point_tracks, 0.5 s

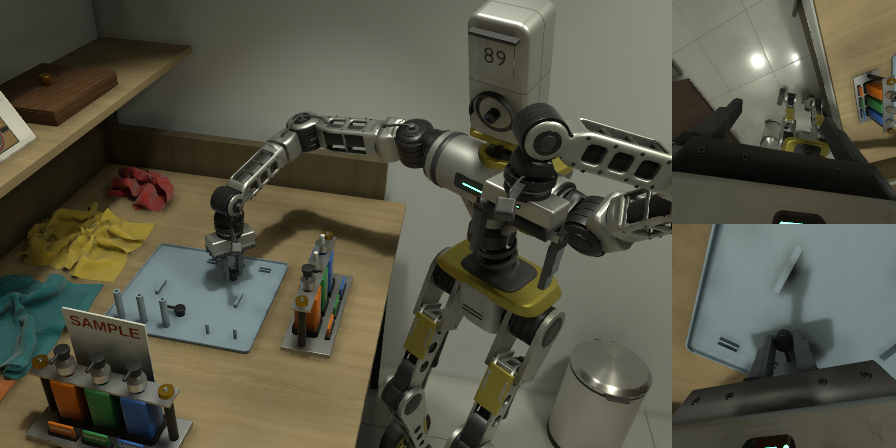R -257 122 1514, -3 83 55, -84 27 -46, 25. L 258 54 902, -4 83 55, -67 -43 61, 110. Base. Camera 977, 4 -83 -55
0: (228.8, 232.2, 1.447)
1: (240.1, 269.0, 1.524)
2: (223.4, 274.6, 1.504)
10: (525.5, 189.8, 0.836)
11: (473.3, 240.1, 0.942)
12: (547.1, 281.0, 0.863)
base: (0.000, 0.000, 0.000)

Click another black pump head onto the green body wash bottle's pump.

0: (248.5, 213.0, 1.386)
1: (258.4, 255.7, 1.452)
2: (243.0, 254.8, 1.453)
10: (525.7, 189.8, 0.836)
11: (473.4, 240.0, 0.942)
12: (547.3, 280.9, 0.863)
